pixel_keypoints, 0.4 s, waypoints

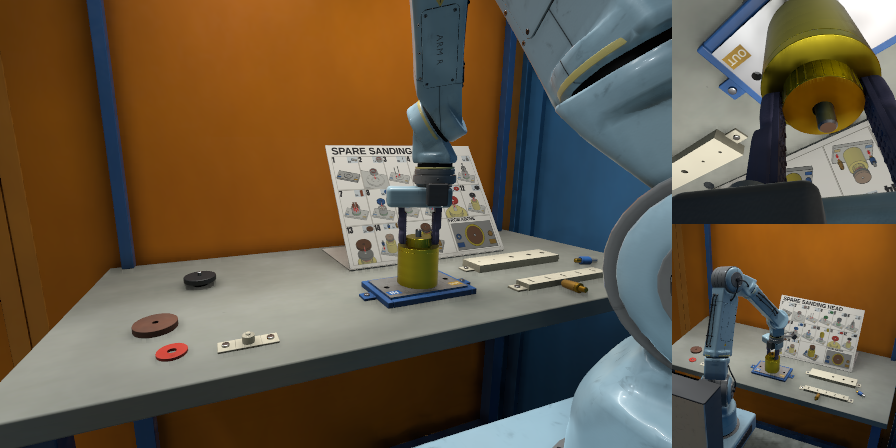R 164 22 587, 1 98 19, -99 -1 11, 43. Camera 229, -1 -98 -18

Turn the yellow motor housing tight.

R598411492610519486578516499
